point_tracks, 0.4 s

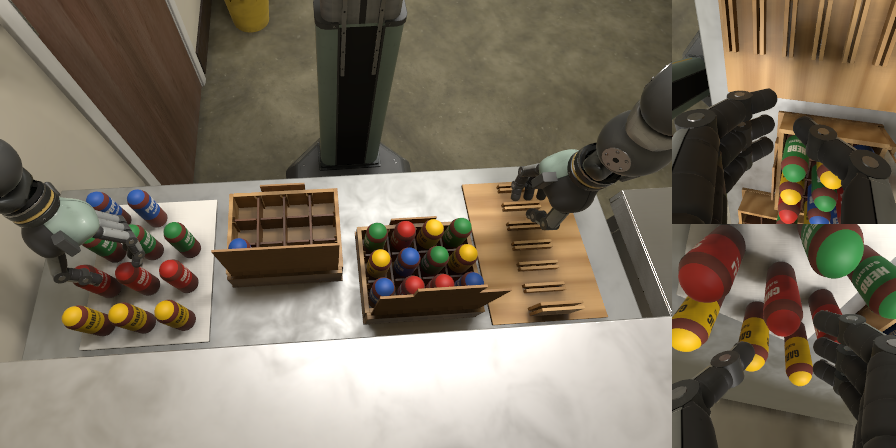R -366 66 632, 19 57 80, 75 -61 25, 48, tips 0 -34 145, 23 32 147, 0 32 147, -23 32 146. L 340 -36 670, -2 24 97, 5 97 -24, 15, tips 0 17 145, 23 -15 146, 0 -15 146, -23 -15 146. Base. Camera 769, 1 -39 -92
0: (54.4, 221.4, 0.536)
1: (91.8, 276.7, 0.623)
2: (129.3, 250.2, 0.641)
3: (0.000, -0.034, 0.145)
4: (0.023, 0.032, 0.147)
5: (0.000, 0.032, 0.147)
6: (-0.023, 0.032, 0.146)
10: (574.4, 177.3, 0.553)
11: (533.0, 211.8, 0.665)
12: (529.5, 192.7, 0.674)
13: (0.000, 0.017, 0.145)
14: (0.023, -0.015, 0.146)
15: (0.000, -0.015, 0.146)
16: (-0.023, -0.015, 0.146)
base: (0.000, 0.000, 0.000)

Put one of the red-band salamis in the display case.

0: (71.2, 229.4, 0.569)
1: (103.8, 281.2, 0.656)
2: (139.5, 256.2, 0.674)
10: (574.4, 177.4, 0.553)
11: (532.9, 212.0, 0.665)
12: (529.4, 192.7, 0.674)
15: (0.000, -0.016, 0.146)
